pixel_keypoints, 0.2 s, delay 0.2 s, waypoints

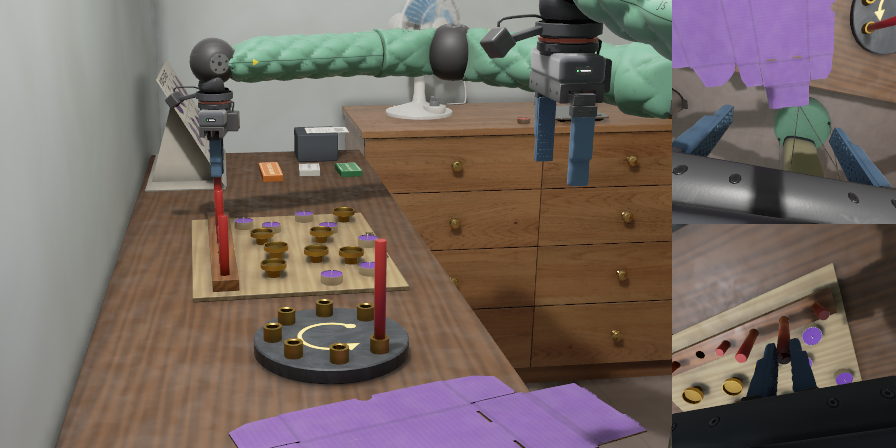R -231 -106 1808, 0 96 28, 2 -28 96, 15. L 247 -69 1024, 0 96 28, -8 -28 96, 110. Base. Camera 548, 0 -96 -28

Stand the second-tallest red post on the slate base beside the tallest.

R379310497380404499382400495 L728242499704388499741426499 B500500500
